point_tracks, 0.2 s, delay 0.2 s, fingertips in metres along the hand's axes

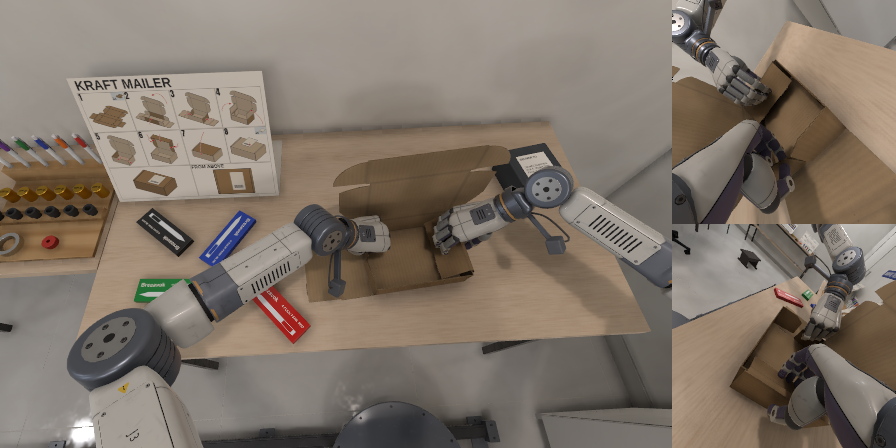R 267 51 729, -4 48 88, -99 11 -11, 40, tips 15 16 125, 21 70 125, 4 72 125, -12 69 121, -28 71 109. L 74 58 755, -1 23 97, -99 11 -4, 0, tips 18 -36 106, 20 -49 107, 6 -45 63, -10 -43 56, -22 -42 51. Base. Camera 728, -2 -47 -88
0: (477.2, 220.0, 0.623)
1: (467.1, 244.3, 0.732)
2: (441.7, 247.5, 0.725)
3 thumb: (0.015, 0.016, 0.125)
4 index: (0.021, 0.070, 0.125)
5 middle: (0.004, 0.072, 0.125)
6 ring: (-0.012, 0.069, 0.121)
7 little: (-0.028, 0.071, 0.109)
10: (373.7, 238.4, 0.638)
11: (362.8, 248.6, 0.754)
12: (371.4, 247.6, 0.755)
13 thumb: (0.018, -0.036, 0.106)
14 index: (0.020, -0.049, 0.107)
15 middle: (0.006, -0.045, 0.063)
16 ring: (-0.010, -0.043, 0.056)
17 little: (-0.022, -0.042, 0.051)
base: (0.000, 0.000, 0.000)

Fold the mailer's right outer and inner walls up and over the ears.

0: (475.9, 220.0, 0.625)
1: (462.0, 244.7, 0.732)
2: (447.1, 246.7, 0.729)
3 thumb: (0.016, 0.028, 0.123)
4 index: (0.021, 0.067, 0.124)
5 middle: (0.004, 0.071, 0.125)
6 ring: (-0.012, 0.066, 0.122)
7 little: (-0.028, 0.069, 0.109)
10: (372.7, 239.5, 0.645)
11: (361.9, 249.7, 0.761)
12: (370.3, 248.7, 0.762)
13 thumb: (0.019, -0.056, 0.092)
14 index: (0.024, -0.032, 0.094)
